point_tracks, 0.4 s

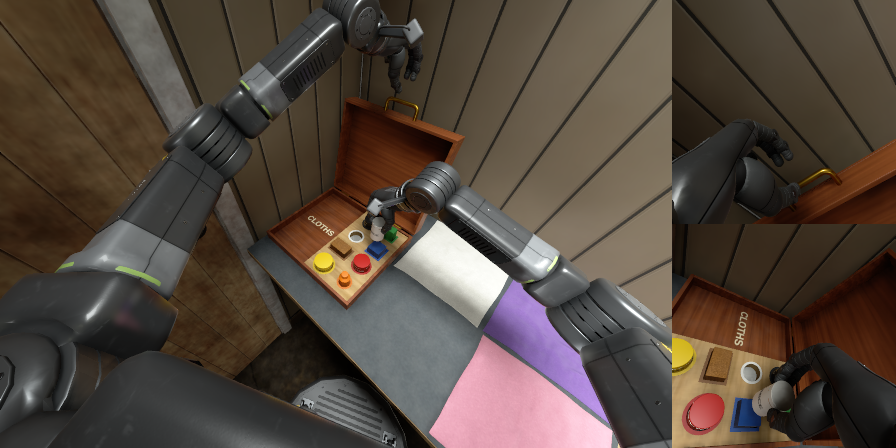R 114 -2 622, 0 66 75, -39 -69 61, 30, tips 16 24 124, 24 68 126, 6 68 125, -10 43 56, -22 41 51. L 159 -331 549, 30 36 88, -63 77 -10, 28, tips 15 -25 124, 24 -68 125, 6 -68 125, -10 -41 66, -22 -39 60. Base. Head 18 48. Camera 1431, 0 -66 -75
0: (385.9, 186.7, 0.532)
1: (383.4, 228.8, 0.607)
2: (373.9, 215.7, 0.637)
3: (0.016, 0.024, 0.124)
4: (0.024, 0.068, 0.126)
5: (0.006, 0.068, 0.125)
6: (-0.010, 0.043, 0.056)
7: (-0.022, 0.041, 0.051)
10: (400.4, 22.4, 0.444)
11: (397.2, 87.3, 0.547)
12: (409.6, 72.6, 0.552)
13: (0.015, -0.025, 0.124)
14: (0.024, -0.068, 0.125)
15: (0.006, -0.068, 0.125)
16: (-0.010, -0.041, 0.066)
17: (-0.022, -0.039, 0.060)
base: (0.000, 0.000, 0.000)
head: (0.316, 0.839)

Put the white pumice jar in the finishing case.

0: (366.3, 179.0, 0.561)
1: (364.8, 218.3, 0.641)
2: (359.2, 209.6, 0.662)
3: (0.016, 0.041, 0.120)
4: (0.023, 0.059, 0.123)
5: (0.006, 0.060, 0.123)
6: (-0.010, 0.044, 0.056)
7: (-0.021, 0.041, 0.052)
10: (400.8, 13.3, 0.426)
11: (397.3, 82.2, 0.529)
12: (410.2, 67.0, 0.534)
14: (0.023, -0.068, 0.126)
17: (-0.021, -0.039, 0.060)
